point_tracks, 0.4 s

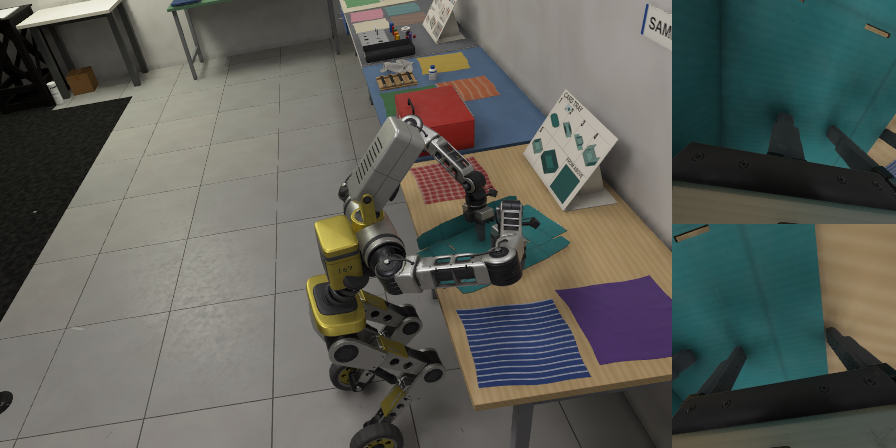R 550 119 1710, 14 77 63, 43 53 -74, 110. L 500 46 1819, 24 88 42, 38 31 -87, 0. Base. Camera 2006, -15 -79 -59
0: (507.9, 231.6, 1.635)
1: (492.4, 248.5, 1.758)
2: (519.2, 271.7, 1.662)
10: (476.1, 205.2, 1.769)
11: (482.3, 237.3, 1.811)
12: (478.7, 235.4, 1.828)
base: (0.000, 0.000, 0.000)

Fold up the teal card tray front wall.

0: (506.9, 231.1, 1.641)
1: (491.1, 247.6, 1.765)
2: (517.6, 271.0, 1.670)
10: (476.3, 207.5, 1.775)
11: (482.3, 239.6, 1.816)
12: (478.7, 237.6, 1.834)
